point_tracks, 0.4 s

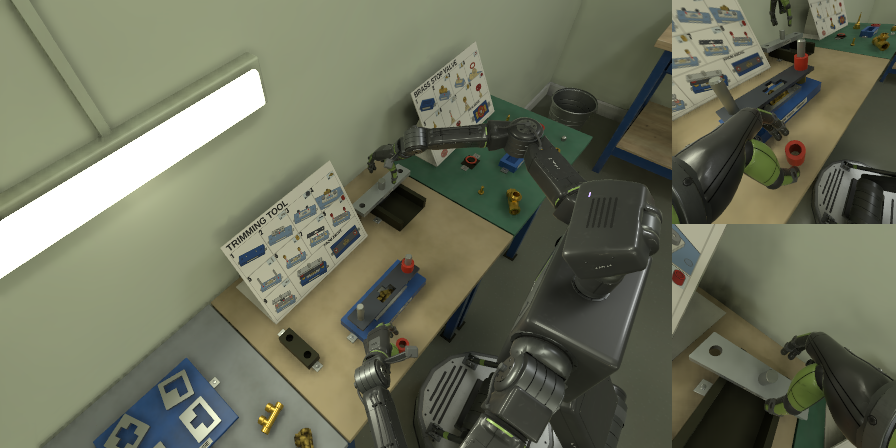R 158 -167 1392, 8 60 79, -73 -50 45, 74, tips 15 2 124, 23 91 126, 6 91 125, -10 40 66, -22 39 59. L 167 328 1122, 54 38 76, 29 76 -58, 51, tips 15 -14 124, 23 -80 125, 6 -80 125, -10 -40 66, -21 -39 60. Base. Camera 1143, -6 -60 -79
0: (382.5, 146.8, 1.297)
1: (393.1, 179.9, 1.371)
2: (371.1, 167.3, 1.414)
3: (0.015, 0.002, 0.124)
4: (0.023, 0.091, 0.126)
5: (0.006, 0.091, 0.125)
6: (-0.010, 0.040, 0.066)
7: (-0.022, 0.039, 0.059)
10: (375.9, 336.3, 1.031)
11: (401.3, 356.0, 1.101)
12: (391.4, 331.8, 1.143)
13: (0.015, -0.014, 0.124)
14: (0.023, -0.080, 0.125)
15: (0.006, -0.080, 0.125)
16: (-0.010, -0.040, 0.066)
17: (-0.021, -0.039, 0.060)
base: (0.000, 0.000, 0.000)

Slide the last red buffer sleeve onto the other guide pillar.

0: (382.5, 146.8, 1.297)
1: (393.2, 179.9, 1.371)
2: (371.1, 167.2, 1.414)
4: (0.024, 0.092, 0.125)
5: (0.006, 0.092, 0.125)
6: (-0.010, 0.040, 0.065)
7: (-0.021, 0.039, 0.059)
10: (380.6, 337.9, 1.051)
11: (405.2, 357.2, 1.121)
12: (395.4, 333.2, 1.163)
